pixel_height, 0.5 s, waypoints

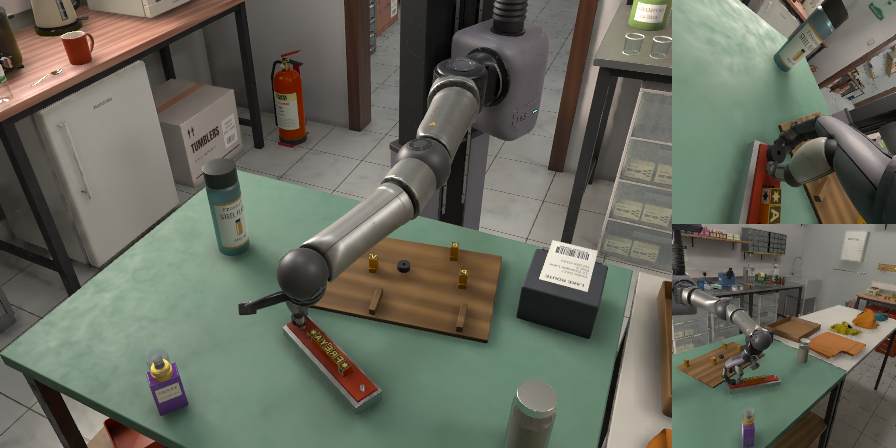R -95 709 702, 0 100 -1, -12 1 99, 19, tips 11 23 104, 19 56 105, 4 53 105, -9 36 47. Base. Camera 749, -3 59 80, 100 5 0

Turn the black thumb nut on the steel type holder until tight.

R298316041501444500512t500495500i500505500m500508500r500499505 B500499500
